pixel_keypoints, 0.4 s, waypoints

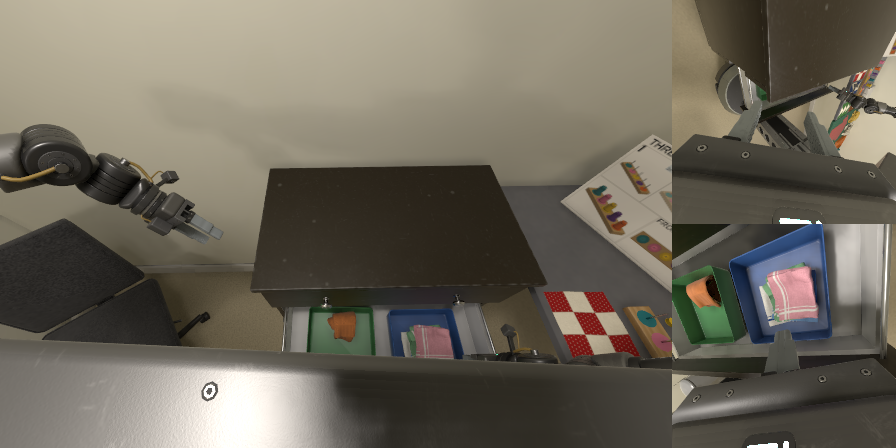R 379 387 738, -28 32 90, 96 11 26, 0. L -297 28 603, 60 54 59, 77 -20 -61, 60. Base. Camera 1054, 0 -54 -84

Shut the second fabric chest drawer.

R665746441623726452629725453 L308489468371529474355536475 B500500500
